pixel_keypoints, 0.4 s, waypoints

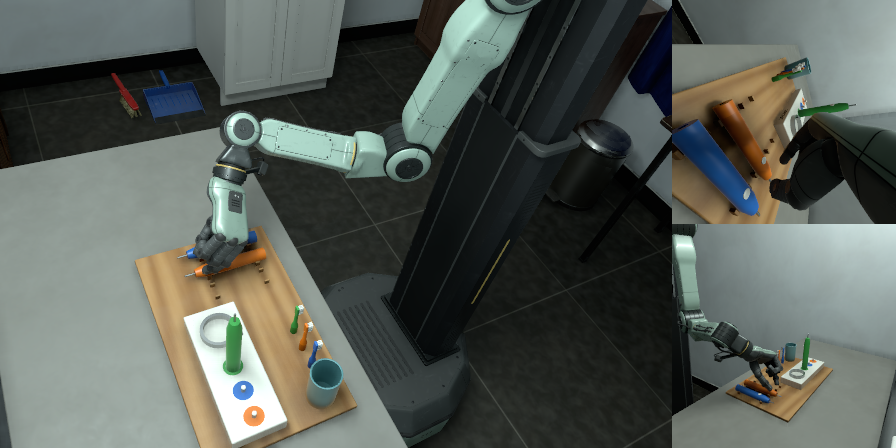R -261 68 1147, -63 68 37, 45 71 -54, 14, tips 20 33 148, 21 80 150, 8 52 89, -14 49 80. Camera 1836, 15 -66 -74

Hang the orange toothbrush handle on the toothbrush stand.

R400504518364553519370575516t500501500i500499500m500500500r500500500
